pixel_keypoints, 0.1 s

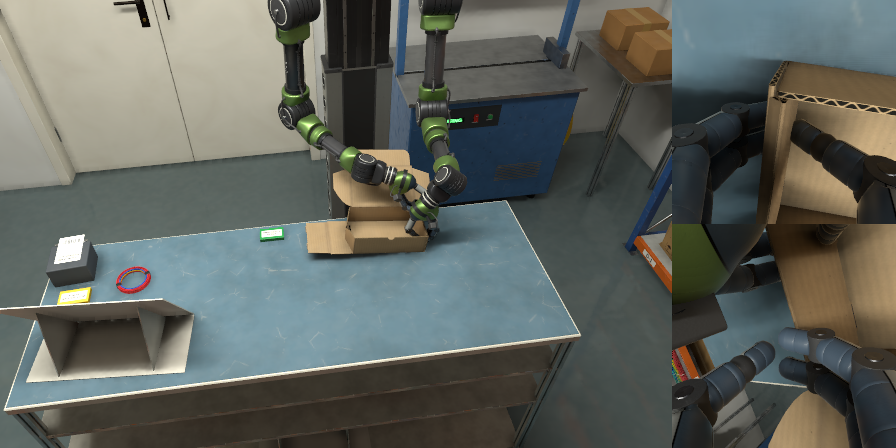R 281 -53 1734, 62 67 41, -76 37 54, 2, tips 0 -15 146, 12 5 143, -12 3 142. L 277 41 1720, 3 73 69, -99 12 -8, 7, tips 0 11 142, 12 -12 145, -12 -13 145. Base. Camera 2055, -3 -72 -69

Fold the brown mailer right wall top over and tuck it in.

R563440504590475500578482507t500500500i500521507m500526509 L587476500580518501586516500t500479488i500514495m500519491 B500500500
